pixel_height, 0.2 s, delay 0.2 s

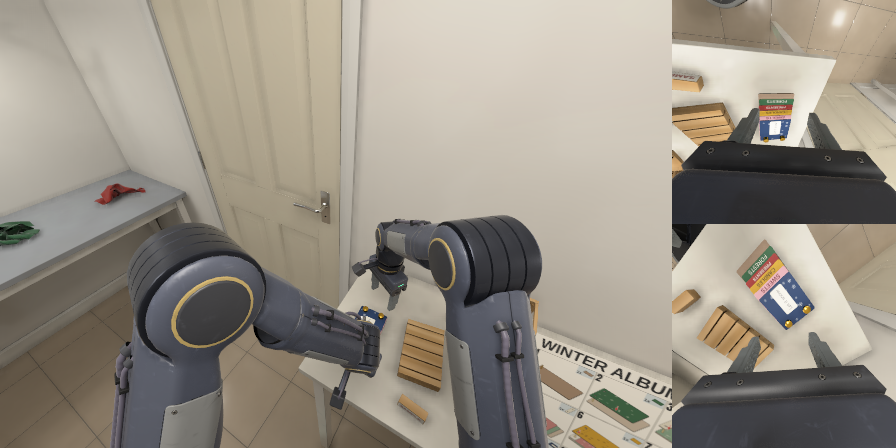R 134 618 468, 0 100 0, -45 0 89, 70. L 32 646 310, -4 93 37, -88 -21 43, 70. Base. Camera 775, 0 61 79, 100 0 0

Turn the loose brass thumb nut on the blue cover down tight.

done
